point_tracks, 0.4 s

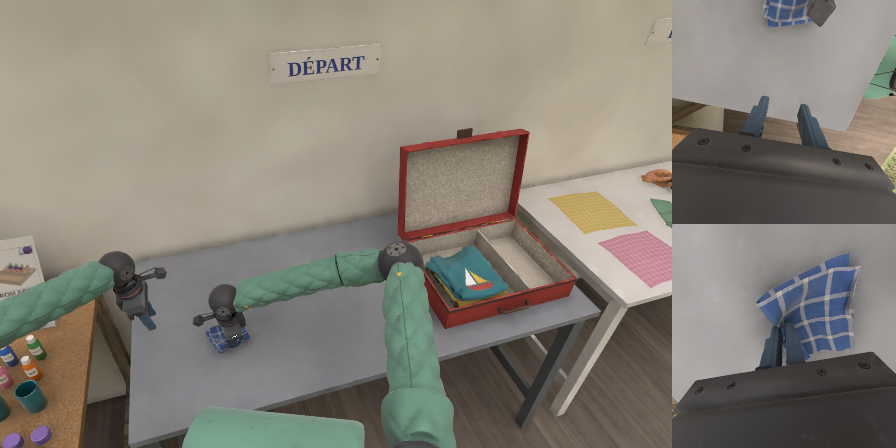R -319 365 1425, -4 74 68, -44 -62 65, 7. L -516 265 1281, 15 74 66, 32 59 -74, 41. Base. Camera 1192, 1 -78 -62
0: (227.5, 317.7, 1.343)
1: (233.4, 344.3, 1.416)
2: (230.9, 337.4, 1.433)
10: (130.8, 290.5, 1.202)
11: (150.1, 326.4, 1.258)
12: (149.7, 310.1, 1.303)
base: (0.000, 0.000, 0.000)

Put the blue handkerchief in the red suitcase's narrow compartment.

0: (224.5, 303.8, 1.317)
1: (230.3, 329.5, 1.395)
2: (228.1, 323.1, 1.410)
10: (130.7, 290.4, 1.202)
11: (150.1, 326.4, 1.258)
12: (149.7, 310.1, 1.303)
